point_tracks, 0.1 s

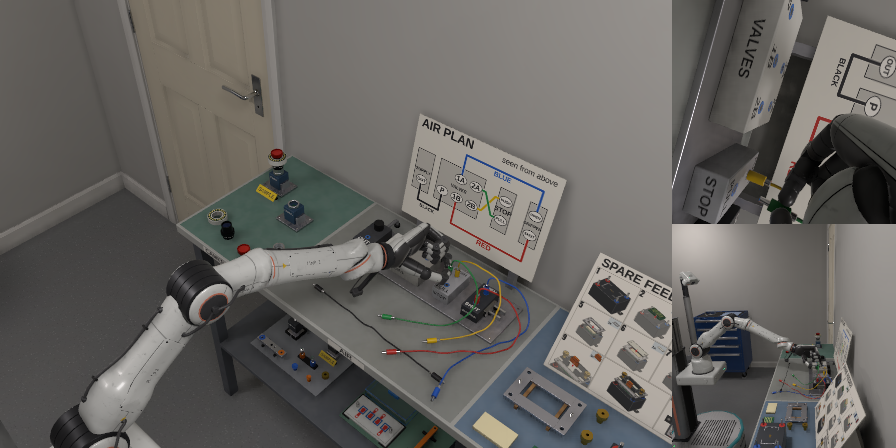R 294 115 1686, 91 41 8, 23 -65 73, 0, tips 26 52 155, 26 78 157, 10 65 88, -14 62 79, -31 59 72. Base. Camera 1307, -1 -75 -66
0: (409.0, 249.3, 1.676)
1: (451.5, 271.5, 1.678)
2: (452.3, 265.9, 1.693)
3: (0.026, 0.052, 0.155)
4: (0.026, 0.078, 0.157)
5: (0.010, 0.065, 0.088)
6: (-0.014, 0.062, 0.079)
7: (-0.031, 0.059, 0.072)
base: (0.000, 0.000, 0.000)

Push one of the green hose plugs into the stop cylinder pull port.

0: (408.6, 249.5, 1.676)
1: (451.2, 271.8, 1.678)
2: (452.0, 266.1, 1.693)
3: (0.027, 0.058, 0.152)
4: (0.027, 0.073, 0.154)
6: (-0.015, 0.061, 0.079)
